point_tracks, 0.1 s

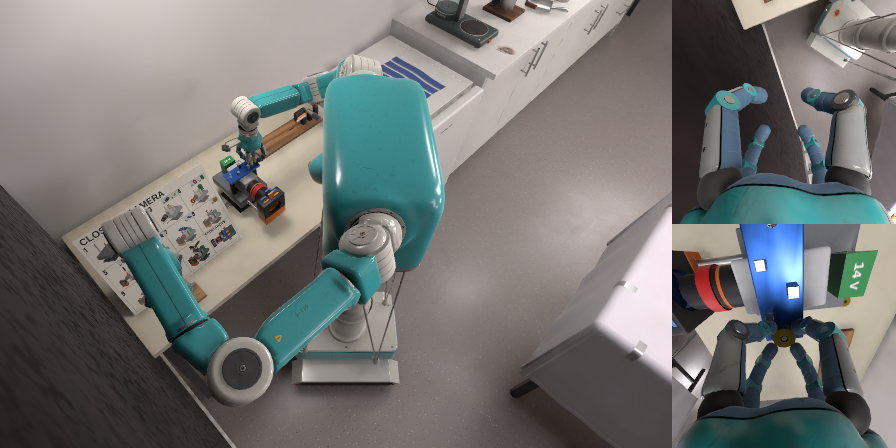R -289 -225 1434, -8 54 84, 9 -83 54, 25, tips 0 -20 123, 19 0 124, 0 19 123, -20 0 123. L -345 133 862, -4 56 83, 28 -79 55, 53, tips 0 33 123, 33 0 123, 0 -33 123, -33 0 123. Base. Camera 2064, 4 -56 -83
0: (247.8, 132.6, 1.333)
1: (249.9, 162.7, 1.422)
2: (252.5, 152.8, 1.446)
3: (0.000, -0.020, 0.123)
4: (0.019, 0.000, 0.124)
5: (0.000, 0.019, 0.123)
6: (-0.020, 0.000, 0.123)
10: (149.4, 258.8, 0.763)
11: (177.1, 272.2, 0.882)
12: (159.4, 302.9, 0.842)
13: (0.000, 0.033, 0.123)
14: (0.033, 0.000, 0.123)
15: (0.000, -0.033, 0.123)
16: (-0.033, 0.000, 0.123)
base: (0.000, 0.000, 0.000)

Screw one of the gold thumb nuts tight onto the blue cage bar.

0: (247.6, 132.3, 1.332)
1: (249.7, 162.7, 1.420)
2: (252.4, 152.2, 1.446)
4: (0.020, 0.000, 0.123)
5: (0.000, 0.021, 0.123)
14: (0.032, 0.000, 0.123)
